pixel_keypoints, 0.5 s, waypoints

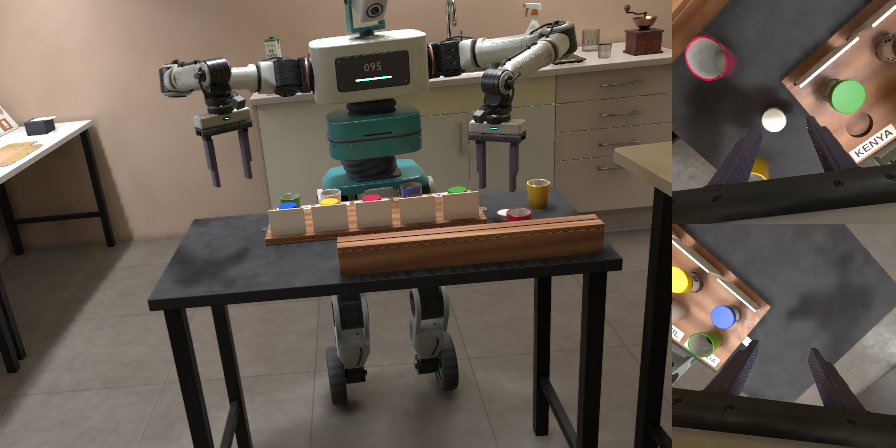R -256 -115 1629, 10 93 36, -84 28 -47, 74. L 408 -99 1665, 9 93 36, -84 -12 53, 67. Base. Camera 642, -10 -93 -36

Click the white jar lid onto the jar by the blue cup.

R388359500413423500379436500 L668402509652467509685473509 B500500500
